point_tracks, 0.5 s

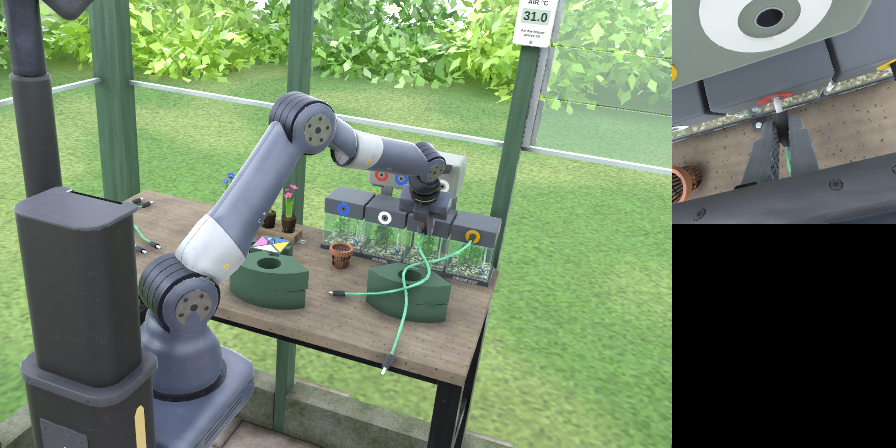R 214 12 1517, 11 64 76, 93 21 -31, 12. Base. Camera 746, 7 -91 -41
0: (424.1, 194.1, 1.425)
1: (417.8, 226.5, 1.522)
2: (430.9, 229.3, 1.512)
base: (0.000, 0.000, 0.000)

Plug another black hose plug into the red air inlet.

0: (424.5, 193.0, 1.430)
1: (420.7, 225.8, 1.525)
2: (428.8, 227.6, 1.519)
